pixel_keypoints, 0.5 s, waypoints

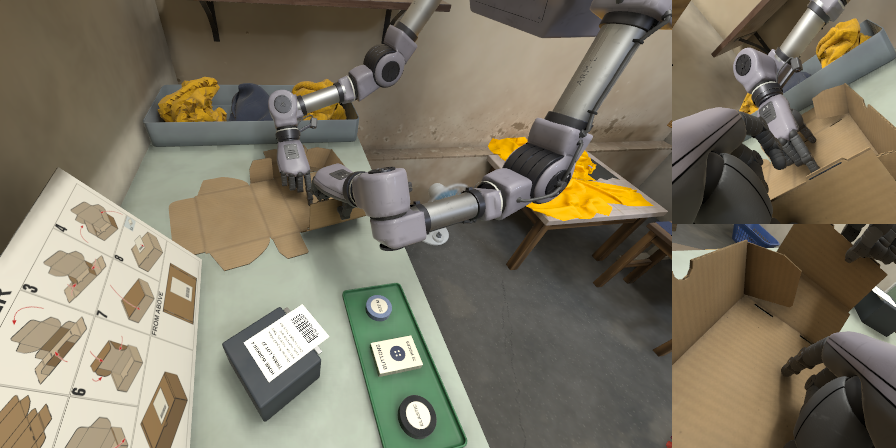R -99 -96 880, -5 71 70, 33 67 -66, 74, tips 15 -14 122, 26 106 124, 5 44 74, -11 40 66, -27 37 60. L -9 -54 708, -25 46 85, 49 82 -30, 30, tips 16 -15 109, 24 -76 110, 5 -44 75, -11 -40 66, -27 -38 60. Base. Camera 566, 7 -71 -70

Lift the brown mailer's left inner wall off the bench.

R464401518462441511468467524t494507501i498485504m500500500r500499500l500500500 L506397511496459510488437507t500497499i500500500m500500500r500501500l500500500 B500500500
